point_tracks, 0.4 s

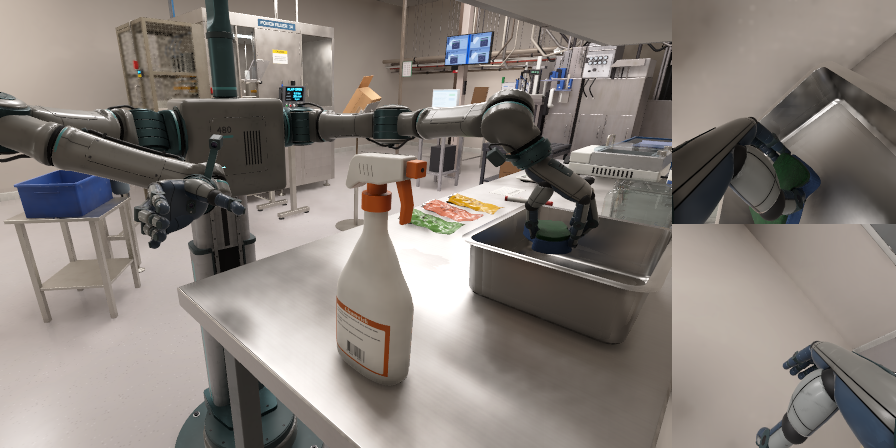R -168 -17 467, 71 29 -64, -69 8 -72, 84, tips 15 -2 122, 21 96 121, 4 97 123, -12 98 119, -28 97 101. L 383 20 645, 8 90 42, -80 -19 57, 42, tips 16 -14 123, 21 -71 124, 3 -70 123, -13 -65 120, -27 -64 107. Camera 329, 0 -94 -33
0: (160.9, 187.7, 0.544)
1: (236.6, 207.2, 0.504)
2: (157.3, 212.1, 0.429)
3: (0.015, -0.002, 0.122)
4: (0.021, 0.096, 0.121)
5: (0.004, 0.097, 0.123)
6: (-0.012, 0.098, 0.119)
7: (-0.028, 0.097, 0.101)
10: (569.1, 167.2, 0.595)
11: (536.9, 230.9, 0.663)
12: (578.0, 238.3, 0.627)
13: (0.016, -0.014, 0.123)
14: (0.021, -0.071, 0.124)
15: (0.003, -0.070, 0.123)
16: (-0.013, -0.065, 0.120)
17: (-0.027, -0.064, 0.107)

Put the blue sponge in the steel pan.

0: (161.0, 187.6, 0.544)
1: (236.8, 207.1, 0.505)
2: (157.4, 211.9, 0.430)
3: (0.015, -0.003, 0.122)
5: (0.004, 0.098, 0.123)
10: (563.0, 202.7, 0.614)
11: (536.6, 262.0, 0.678)
12: (566.6, 268.8, 0.651)
13: (0.015, -0.020, 0.122)
14: (0.021, -0.067, 0.123)
15: (0.004, -0.068, 0.122)
16: (-0.013, -0.063, 0.120)
